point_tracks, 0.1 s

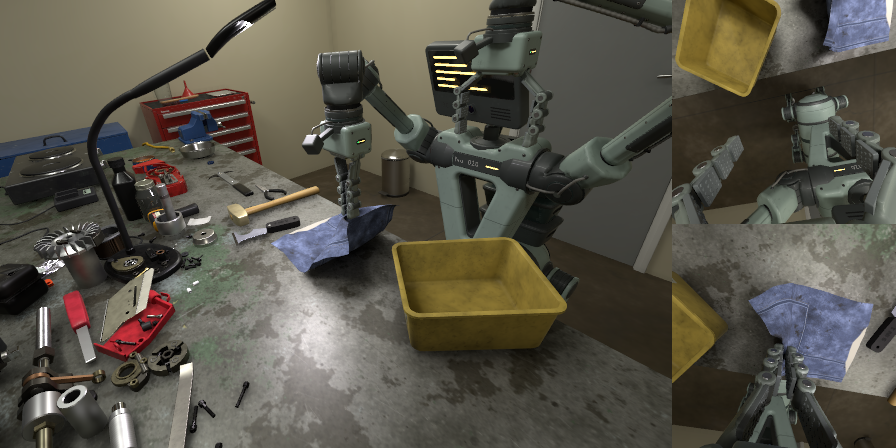R 27 -32 652, 8 87 49, -58 -36 73, 5. L 272 -148 593, 8 87 49, -60 -35 72, 116. Camera 1316, -8 -87 -49
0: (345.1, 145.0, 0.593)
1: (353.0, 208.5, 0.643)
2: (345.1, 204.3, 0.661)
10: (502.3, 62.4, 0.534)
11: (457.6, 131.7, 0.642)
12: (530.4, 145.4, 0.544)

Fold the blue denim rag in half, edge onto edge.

0: (332.1, 139.1, 0.618)
1: (340.2, 200.1, 0.670)
2: (334.3, 197.0, 0.685)
10: (502.2, 62.4, 0.534)
11: (457.5, 131.7, 0.642)
12: (530.4, 145.4, 0.544)
